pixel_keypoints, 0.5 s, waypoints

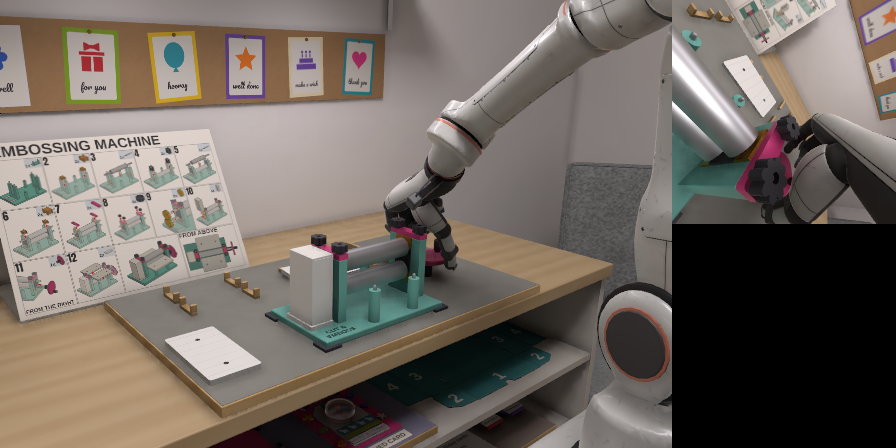R 169 53 1134, 31 81 50, -63 -22 74, 61, tips 21 10 177, 21 123 178, 9 62 105, -14 57 94, -31 56 85. Base. Camera 415, 2 -96 -27

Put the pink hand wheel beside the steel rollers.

R572464500603549504575536497t500507500i500493500m500500500r500500500l500500500 B500500500
